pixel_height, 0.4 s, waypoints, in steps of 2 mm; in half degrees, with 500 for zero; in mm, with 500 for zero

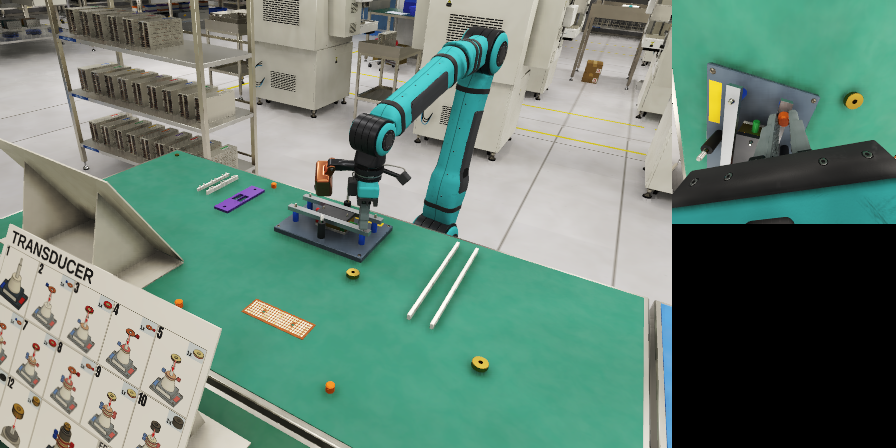R 100 581 1012, 0 100 0, 0 0 -100, 15. Camera 1460, 3 50 86, 100 -6 0

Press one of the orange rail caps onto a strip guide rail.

R362224435500500500485
